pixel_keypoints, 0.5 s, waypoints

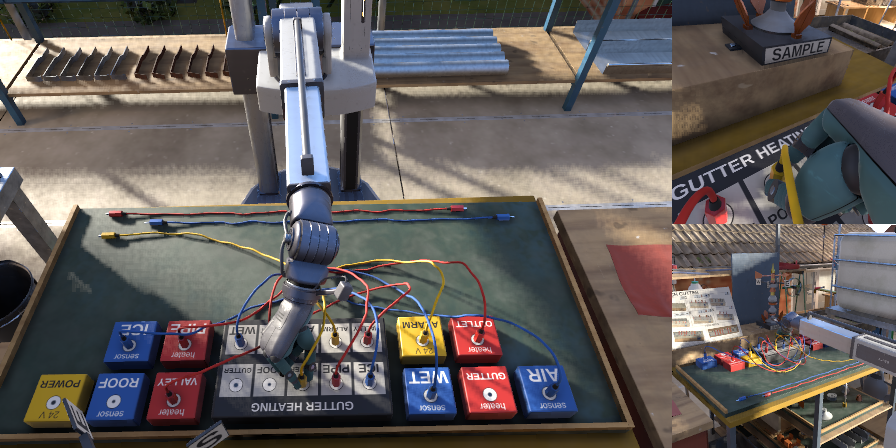R -56 258 799, 31 85 42, -79 48 -39, 0, tips 16 40 122, 16 62 122, 7 33 70, -8 29 64, -17 31 57. Base. Camera 849, 0 -64 -77

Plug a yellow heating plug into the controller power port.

R450644513474725508460735509t505538476i507461481m500500500r500501499l501500500 B500500500
